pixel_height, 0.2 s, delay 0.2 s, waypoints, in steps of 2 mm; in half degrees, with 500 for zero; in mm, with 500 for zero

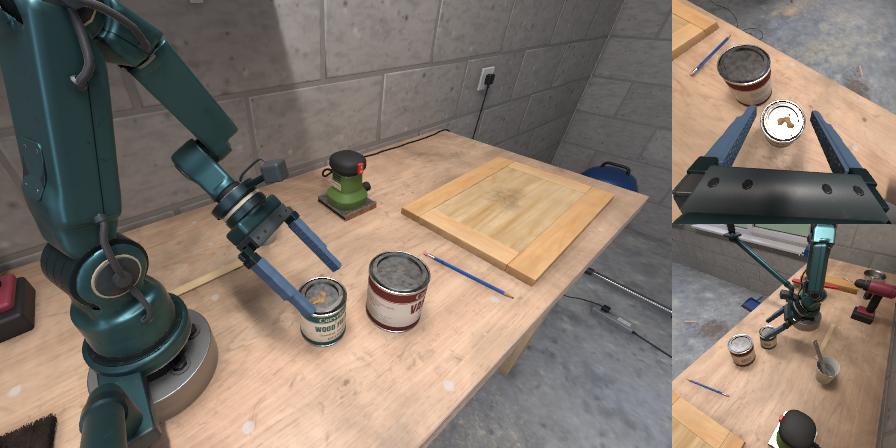R -23 324 302, 68 68 -28, -38 -1 -92, 80. Camera 1302, 0 59 81, 100 0 0

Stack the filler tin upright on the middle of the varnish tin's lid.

R323295477501501500500
